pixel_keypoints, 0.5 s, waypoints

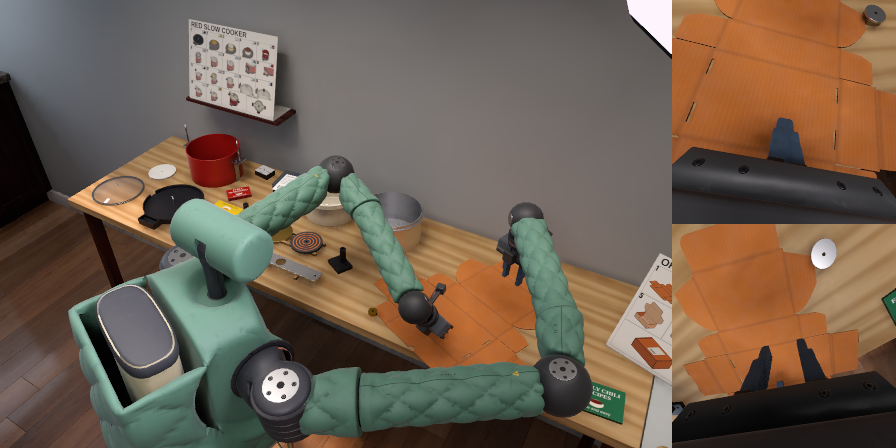R 502 150 1590, 2 79 62, 58 49 -65, 36. L 316 302 1627, 52 40 76, 57 50 -65, 0. Base. Camera 1289, -2 -79 -62

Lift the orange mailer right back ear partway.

R702608491686644491703662491 L591647510609667509604660509 B500500500
